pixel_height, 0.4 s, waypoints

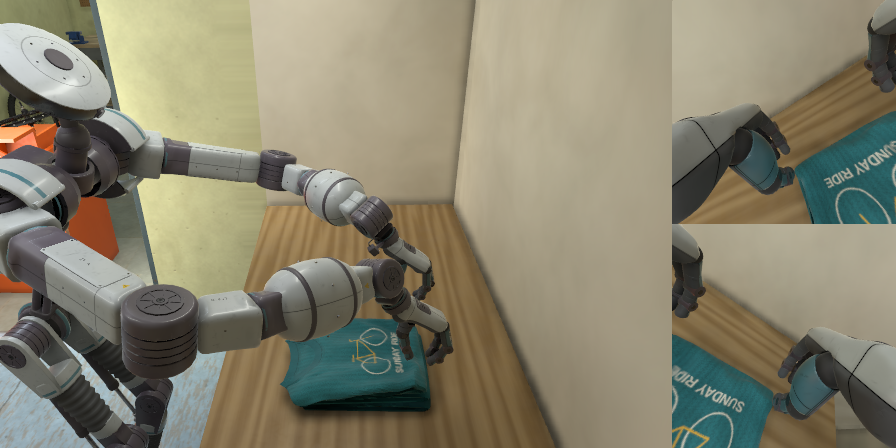R 183 835 895, -5 100 0, 100 5 0, 28, tips 21 33 153, 30 81 155, 6 81 154. L 185 837 1122, -6 100 0, -100 -6 0, 23, tips 22 -37 152, 30 -80 154, 6 -81 154. Base. Camera 994, -1 48 88, 100 1 0

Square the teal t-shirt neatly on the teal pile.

R417356146500500499493t500506499i500496498m500498500 L406297145500500499498t500498500i500502500m500502500 B500500500
